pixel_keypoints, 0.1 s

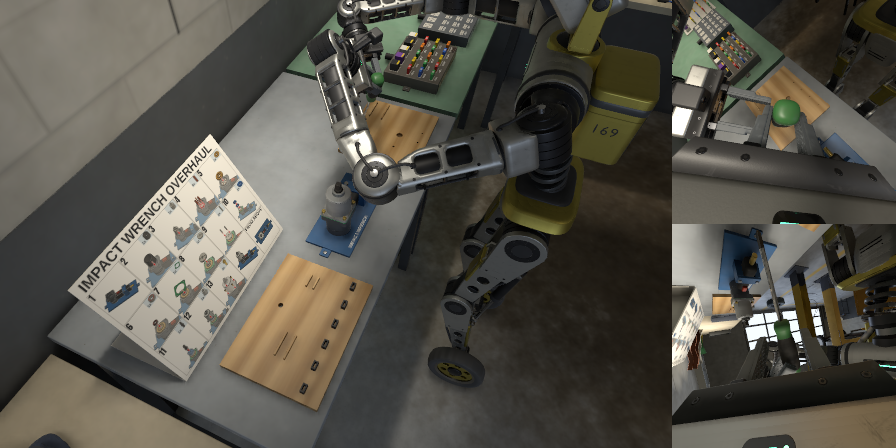R 83 -357 1142, 24 95 -21, 96 -21 16, 45. L 91 -338 1076, 53 5 84, 24 95 -21, 31. Base. Camera 911, 0 -62 -79

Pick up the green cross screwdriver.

R522238496521303497546296497 L511262500537293503536282497 B500500500
